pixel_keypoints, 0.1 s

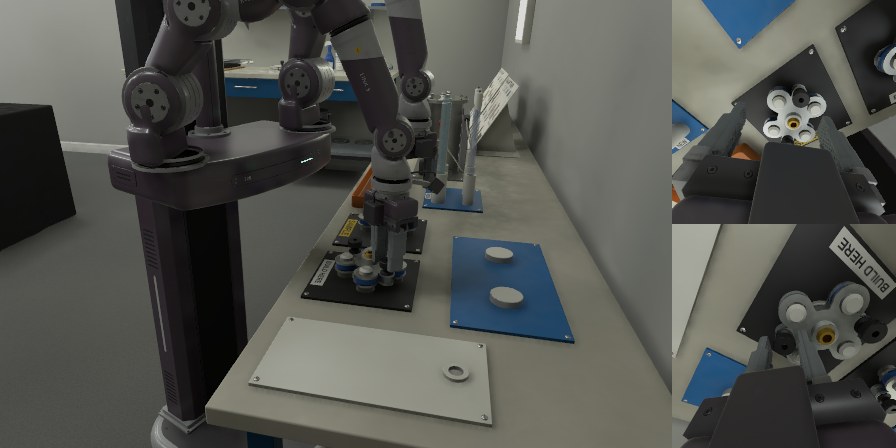R 93 63 881, -1 93 37, -53 -32 78, 35. L 168 -83 1098, -1 93 37, -85 19 -49, 94. Base. Camera 447, 1 -93 -37

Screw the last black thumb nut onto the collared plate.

R554433488 L577365500 B500500500
